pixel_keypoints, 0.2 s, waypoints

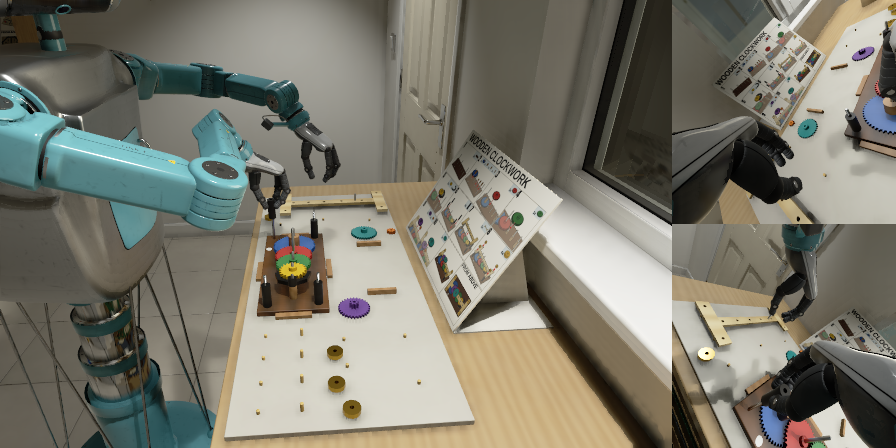R -155 -51 1086, 5 89 46, 91 -22 34, 8, tips 15 34 124, 23 56 125, 6 57 125. L -44 -129 1207, 1 89 45, -93 -15 32, 26, tips 15 -26 124, 24 -67 126, 6 -68 125. Base. Camera 564, -1 -89 -45

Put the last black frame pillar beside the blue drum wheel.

R428399503431472504439469501t502517494i498490496m500492496 L481360500473425501491428499t500501500i500499500m500499500 B500500500
